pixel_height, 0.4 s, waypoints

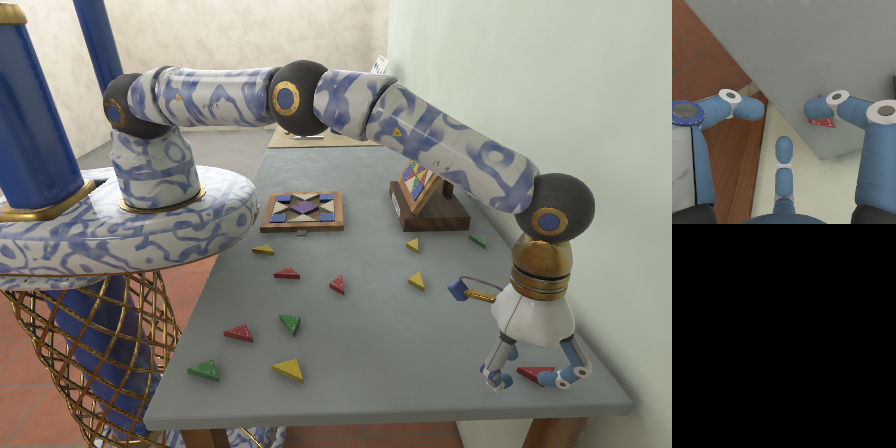R 245 428 339, 7 100 -4, 87 -4 48, 41, tips 0 -28 132, 25 14 133, -25 14 133. Base. Camera 470, -1 49 87, 100 1 0

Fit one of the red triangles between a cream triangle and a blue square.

R519374041500500500501t500499500i500500500m500499500 B545522500
